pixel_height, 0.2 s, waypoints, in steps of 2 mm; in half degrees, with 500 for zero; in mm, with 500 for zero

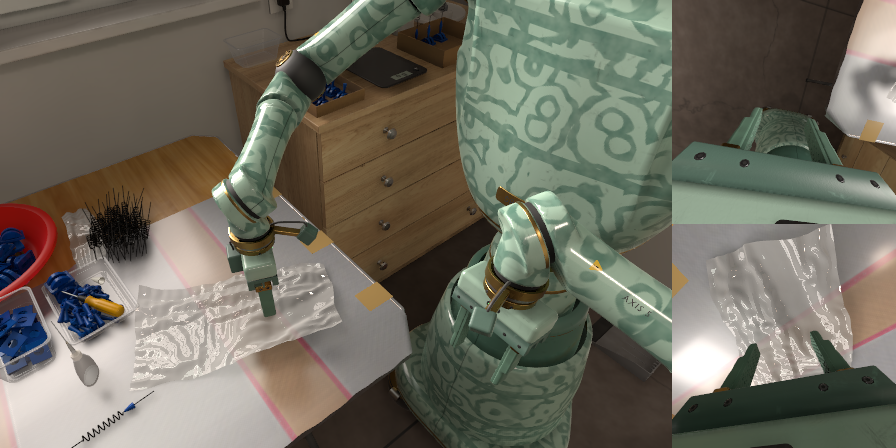R -139 620 511, 1 100 1, 26 1 -96, 71. L 177 554 340, -15 98 -11, -60 0 80, 60. Camera 1368, -2 67 74, 100 3 0

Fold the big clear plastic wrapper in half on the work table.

R265294370500500501500 L478355407
